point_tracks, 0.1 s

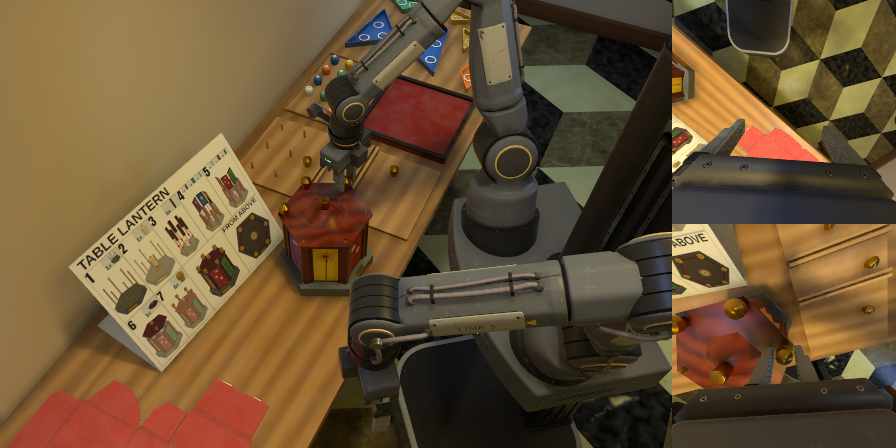R 20 -94 1317, 0 62 79, 62 -62 48, 30. L 50 239 908, 0 61 79, 20 77 -60, 110. Base. Camera 1987, 0 -61 -79
0: (344.8, 138.6, 1.222)
1: (337.1, 186.0, 1.305)
2: (351.3, 172.5, 1.329)
10: (372.6, 348.3, 0.813)
11: (379.4, 427.8, 0.869)
12: (359.2, 345.7, 0.947)
base: (0.000, 0.000, 0.000)

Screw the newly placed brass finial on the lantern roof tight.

0: (345.2, 138.9, 1.223)
1: (342.6, 182.6, 1.312)
2: (346.1, 176.2, 1.323)
10: (372.6, 348.4, 0.813)
11: (379.4, 427.9, 0.869)
12: (359.2, 345.8, 0.947)
